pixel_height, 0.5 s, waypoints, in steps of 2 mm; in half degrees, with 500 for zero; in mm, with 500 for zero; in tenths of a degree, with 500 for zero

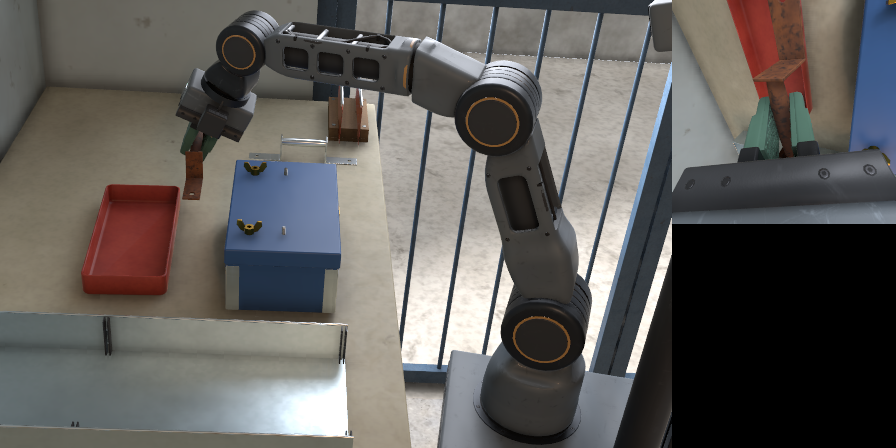R -160 641 1221, -40 90 15, 91 40 4, 14. Base. Camera 1648, 3 53 85, 100 -6 0

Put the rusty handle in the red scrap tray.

R136163483500498501487 B500500500
